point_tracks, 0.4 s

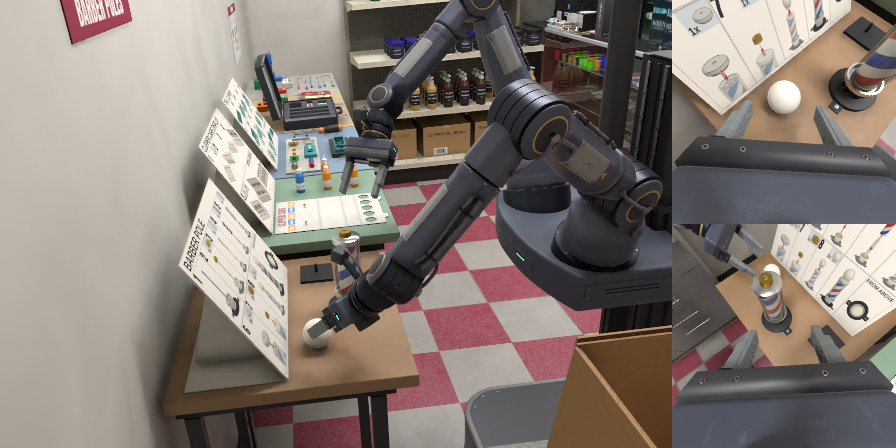R 52 -76 1286, -28 93 -23, -87 -15 47, 69. L -9 184 1087, -47 44 77, 70 -35 63, 82. Base. Camera 1504, -8 -90 -42
0: (372.6, 141.3, 1.314)
1: (376.2, 191.6, 1.265)
2: (340.9, 186.8, 1.307)
10: (362.2, 298.2, 0.995)
11: (348.6, 307.7, 1.119)
12: (311.1, 332.3, 1.055)
base: (0.000, 0.000, 0.000)

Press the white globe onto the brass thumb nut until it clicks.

0: (372.6, 141.4, 1.315)
1: (376.1, 191.6, 1.265)
2: (340.8, 186.8, 1.308)
10: (358.1, 301.3, 1.006)
11: (345.2, 310.4, 1.130)
12: (307.8, 334.8, 1.066)
